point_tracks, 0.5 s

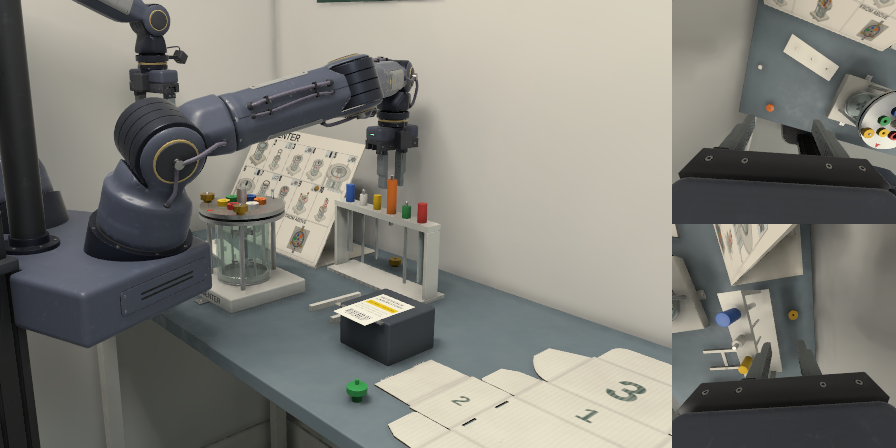R 119 -92 1530, -1 96 27, 80 -16 58, 36. L -399 -221 1568, 0 96 28, 80 17 -58, 82. Base. Camera 1290, 0 -96 -27
0: (391.7, 125.1, 1.498)
1: (380.2, 181.9, 1.514)
2: (399.5, 178.9, 1.547)
10: (152.0, 68.7, 1.535)
11: (170.8, 125.8, 1.539)
12: (140.9, 121.8, 1.598)
base: (0.000, 0.000, 0.000)

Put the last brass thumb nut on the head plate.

0: (396.6, 176.3, 1.548)
1: (385.6, 230.8, 1.564)
2: (404.1, 226.8, 1.597)
10: (151.8, 68.8, 1.535)
11: (170.7, 126.0, 1.539)
12: (140.8, 122.0, 1.598)
